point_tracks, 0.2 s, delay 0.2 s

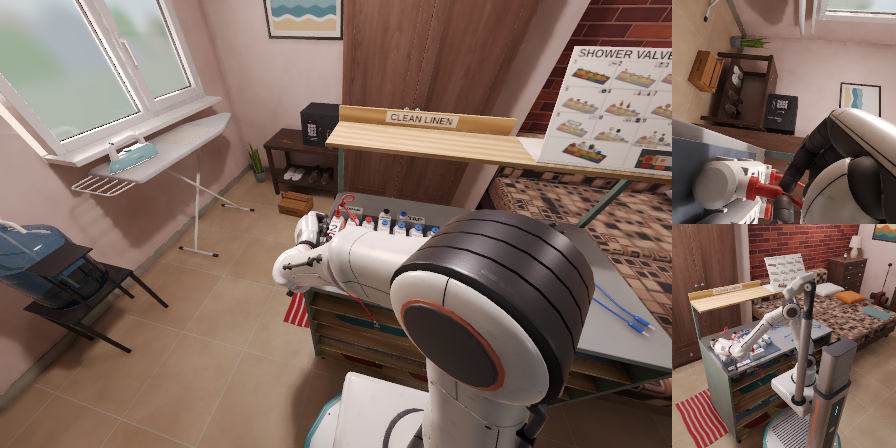R -19 39 792, 64 0 77, -59 -64 49, 0, tips 24 53 154, 26 78 157, 9 62 96, -14 57 86, -30 56 77. Base. Head 14 43. Camera 1541, 0 -73 -69
0: (304.3, 235.6, 0.699)
1: (331.2, 236.1, 0.787)
2: (327.9, 232.3, 0.796)
3: (0.024, 0.053, 0.154)
4: (0.026, 0.078, 0.157)
5: (0.009, 0.062, 0.096)
6: (-0.014, 0.057, 0.086)
7: (-0.030, 0.056, 0.077)
base: (0.000, 0.000, 0.000)
head: (0.236, 0.757)

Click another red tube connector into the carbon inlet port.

0: (304.5, 236.3, 0.700)
1: (331.4, 236.7, 0.788)
2: (328.1, 232.9, 0.797)
3: (0.028, 0.076, 0.141)
4: (0.031, 0.055, 0.142)
5: (0.009, 0.063, 0.092)
6: (-0.015, 0.060, 0.082)
7: (-0.030, 0.058, 0.074)
